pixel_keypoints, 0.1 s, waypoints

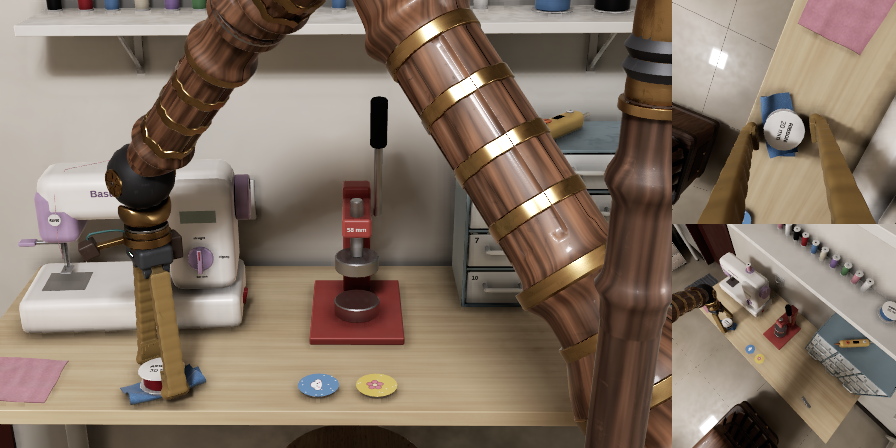R -271 225 1377, 1 92 39, -51 -33 80, 92. Camera 771, -1 -92 -39

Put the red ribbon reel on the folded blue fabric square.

R315553480
